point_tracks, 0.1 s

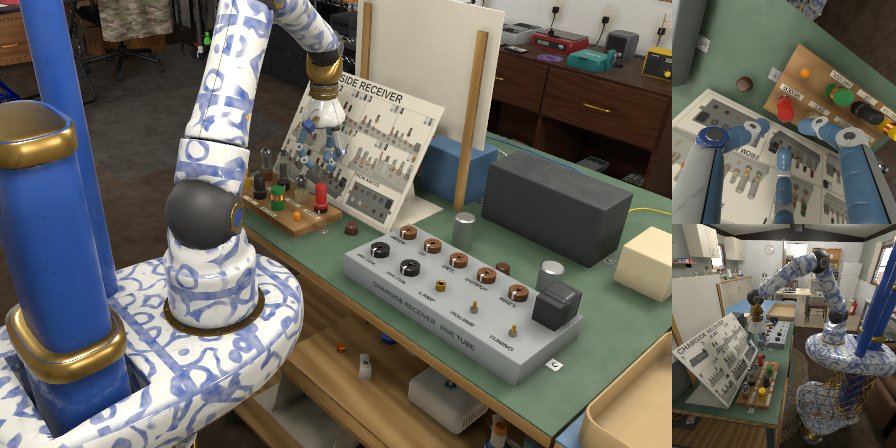R -29 -138 1391, -2 86 50, -67 -39 63, 38, tips 0 -27 146, 23 13 146, -23 13 146. Base. Camera 1528, 3 -86 -51
0: (322.8, 108.2, 1.331)
1: (330.7, 164.7, 1.373)
2: (313.4, 156.2, 1.410)
3: (0.000, -0.027, 0.146)
4: (0.023, 0.013, 0.146)
5: (-0.023, 0.013, 0.146)
base: (0.000, 0.000, 0.000)

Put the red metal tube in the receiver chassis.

0: (321.9, 118.9, 1.343)
1: (330.0, 174.7, 1.384)
2: (312.6, 165.8, 1.422)
4: (0.024, 0.014, 0.146)
5: (-0.024, 0.014, 0.146)
